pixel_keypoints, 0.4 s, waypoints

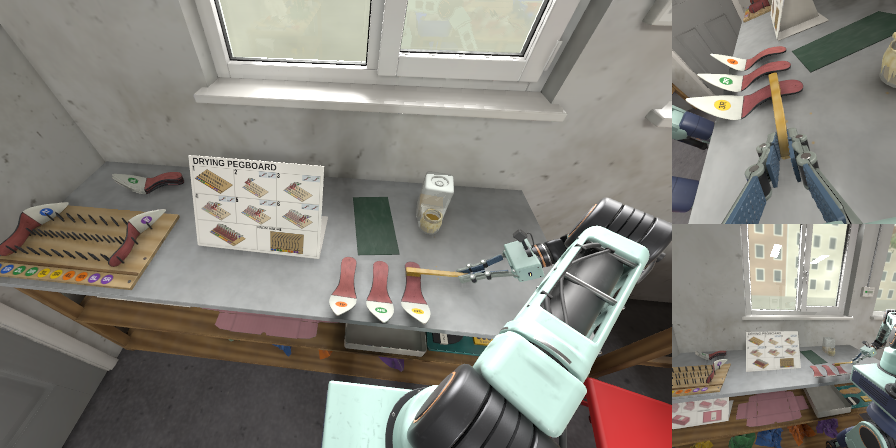R 387 151 820, -82 35 45, 11 -68 72, 13. Base. Head 6 49. Camera 757, 0 -66 -75

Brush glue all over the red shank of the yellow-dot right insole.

R666540544626565538623556531 B500500500 E499500
